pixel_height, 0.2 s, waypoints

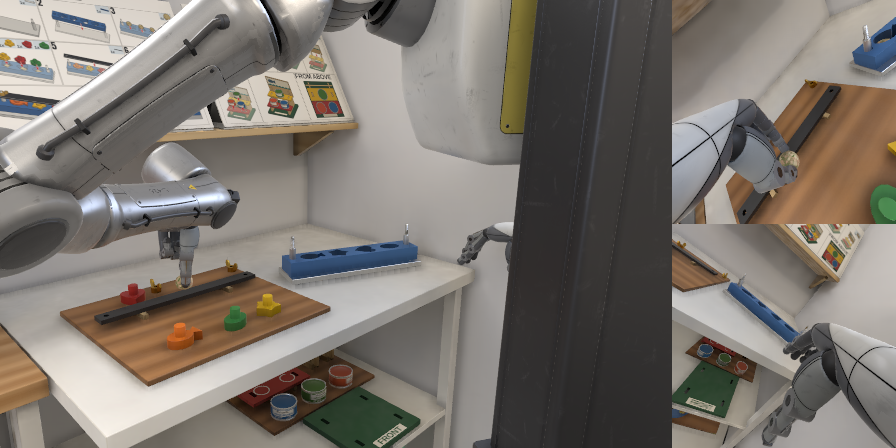R 302 353 964, -20 94 27, -56 -34 76, 104, tips 9 -10 133, 25 112 135, 7 113 135, -11 113 131. L -266 334 891, -2 100 2, 36 3 -93, 11, tips 15 -31 134, 16 -68 135, 7 -48 69, -11 -45 61. Base. Camera 415, 0 25 97, 100 -2 0

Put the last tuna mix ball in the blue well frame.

R487275062500500500500i500500500m500500500r500500500 L213268083500500499489t501486496i502513496m500500500r500499500 B500500500
